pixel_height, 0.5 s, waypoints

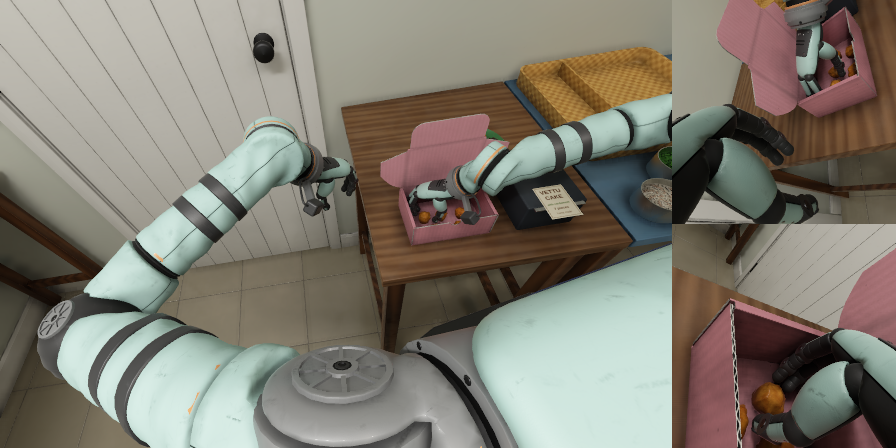R 144 592 454, 1 100 1, -83 0 56, 32, tips 12 17 104, 18 62 105, 4 62 106. L -42 462 406, -6 100 6, -74 0 -67, 40, tips 12 -13 104, 18 -65 105, 4 -66 105. Base. Camera 614, -8 80 60, 100 9 0

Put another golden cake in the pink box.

R433203059502497502504t500499500i500502500m500502500 Lt500500500i500500500m500500500 B500500500
